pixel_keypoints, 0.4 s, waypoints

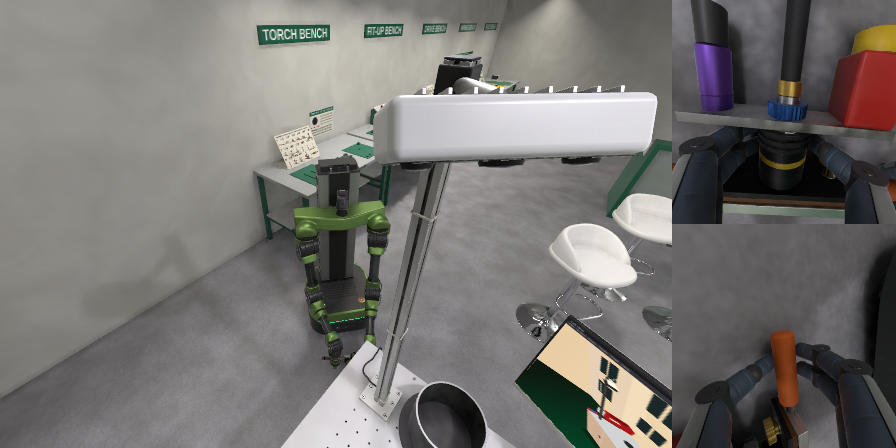R -11 900 1867, -5 43 90, -3 -90 43, 21, tips 0 -18 146, 12 20 147, -12 19 148. L 127 934 1839, -3 76 65, -100 1 -6, 45, tips 0 31 146, 12 -32 147, -12 -30 147. Base. Camera 1866, 1 -81 -59

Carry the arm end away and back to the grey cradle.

R498700500498702502497697498t500532481i500473487m500472486 L520698500515710500521710500t500466485i500529491m500527491 B500500500
